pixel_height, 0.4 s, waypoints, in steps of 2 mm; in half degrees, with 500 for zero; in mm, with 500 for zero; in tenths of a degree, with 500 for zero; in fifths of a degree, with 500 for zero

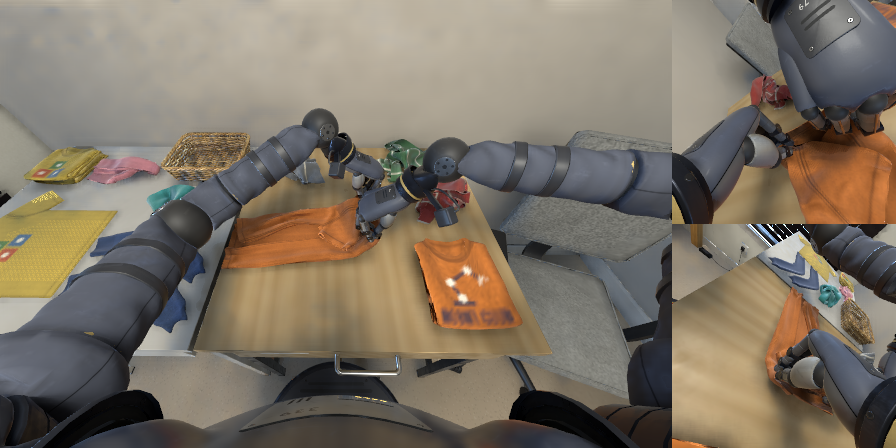R 84 439 308, 3 100 0, -100 3 1, 0, tips 14 42 125, 21 50 125, 5 51 126, -13 47 122, -28 49 109. L 78 440 431, 2 100 0, -99 2 -14, 0, tips 14 -41 124, 22 -52 126, 2 -50 126, -13 -47 122, -28 -49 110. Base. Head 0 52. Camera 1327, 0 79 61, 100 0 0

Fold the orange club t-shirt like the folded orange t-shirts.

R371234445500500500500t506541478i498480490m500486493r500500500l500500501 L365197444500500500500t506463479i496525488m504512493r500499500l500499500 B500500500 E499500
